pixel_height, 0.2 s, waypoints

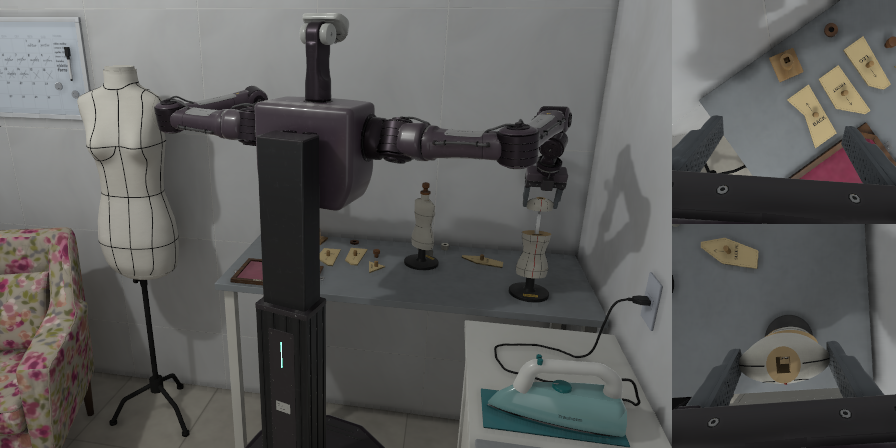R 621 510 1607, 6 94 34, 98 1 -19, 77. L -191 498 1972, 29 92 25, 62 1 -78, 110. Base. Camera 816, 0 34 94, 100 0 0

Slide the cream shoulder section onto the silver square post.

R539206294500500500497 L282168318 B500500500
